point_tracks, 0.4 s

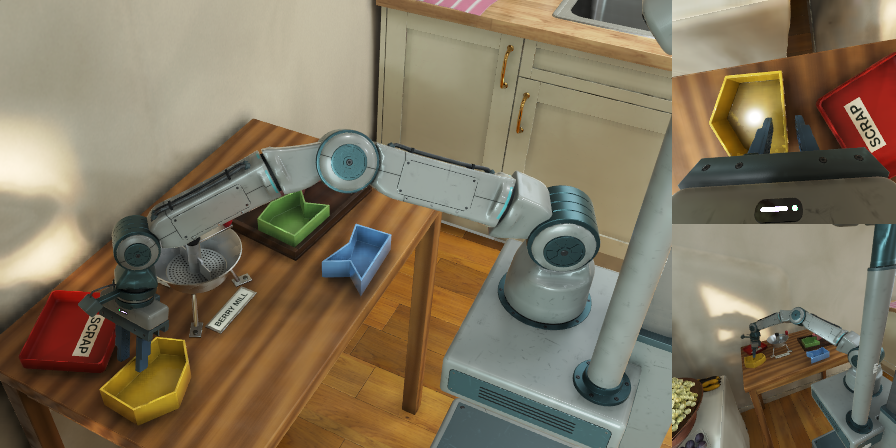R -344 227 1282, -14 88 44, -84 -35 41, 32. Base. Camera 1051, 0 -76 -65
0: (133.4, 297.6, 1.229)
1: (142.8, 363.7, 1.272)
2: (120.5, 350.9, 1.293)
base: (0.000, 0.000, 0.000)

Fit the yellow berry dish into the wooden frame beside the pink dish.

0: (133.7, 302.9, 1.234)
1: (142.9, 368.6, 1.277)
2: (120.7, 355.8, 1.298)
